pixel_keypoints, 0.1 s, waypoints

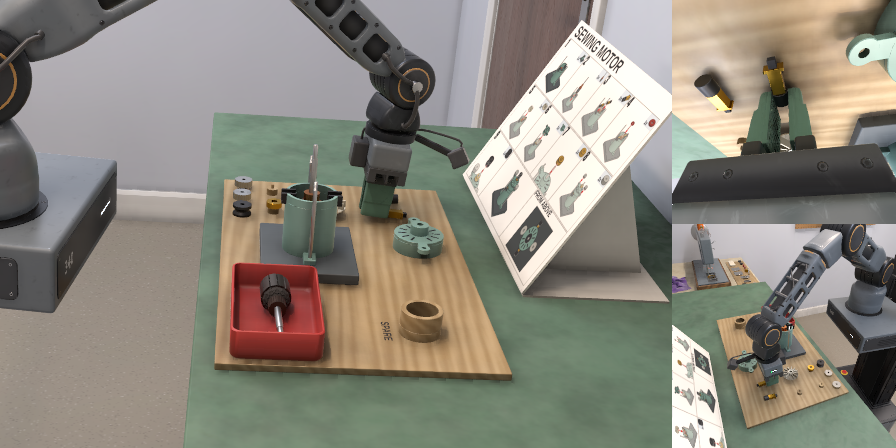R 54 -27 1574, -18 91 38, 7 39 -92, 12. Base. Camera 1409, 8 -92 -39

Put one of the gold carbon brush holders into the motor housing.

R552304484535423481537431488 B500500500
